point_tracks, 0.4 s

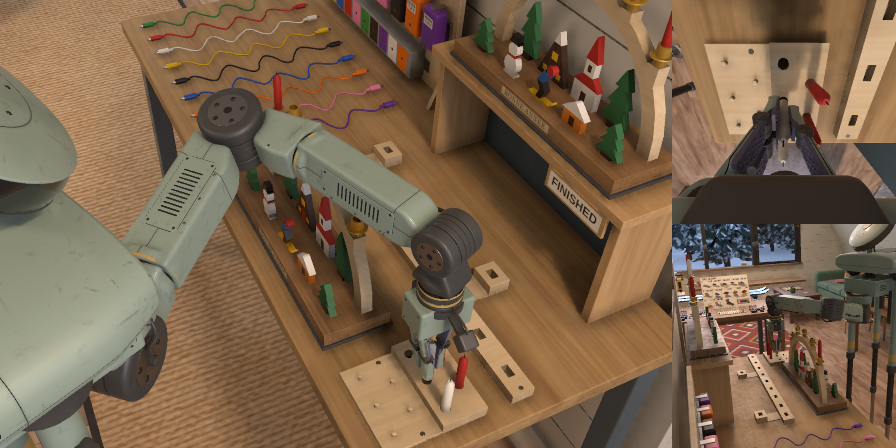R 140 201 1139, 0 72 69, 90 -29 31, 11. Base. Camera 1004, 1 -72 -69
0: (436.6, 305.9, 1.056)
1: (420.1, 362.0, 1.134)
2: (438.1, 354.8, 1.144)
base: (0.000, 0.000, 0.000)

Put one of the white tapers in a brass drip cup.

0: (420.9, 245.6, 1.033)
1: (408.3, 305.9, 1.113)
2: (420.3, 301.4, 1.119)
